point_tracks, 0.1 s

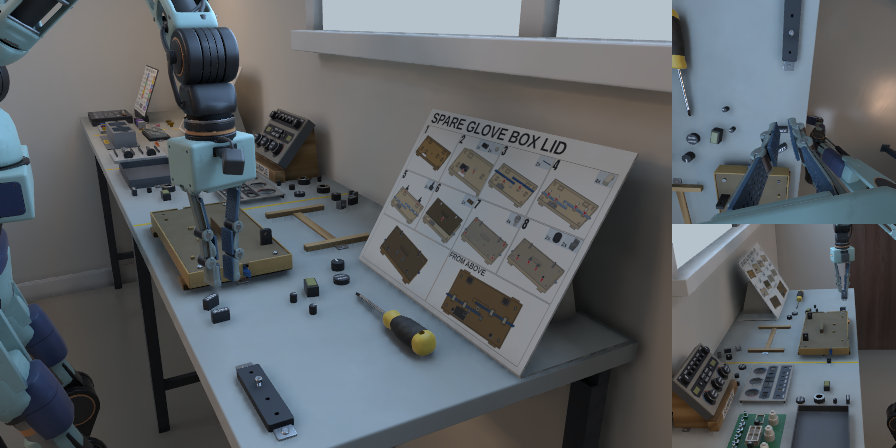R -157 60 809, 1 94 34, -72 24 -65, 18. Base. Camera 422, -1 -94 -33
0: (213.8, 182.5, 0.768)
1: (232.0, 263.1, 0.821)
2: (208.8, 271.1, 0.796)
base: (0.000, 0.000, 0.000)

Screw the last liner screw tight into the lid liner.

0: (225.7, 194.1, 0.717)
1: (242.0, 278.4, 0.773)
2: (223.7, 289.7, 0.742)
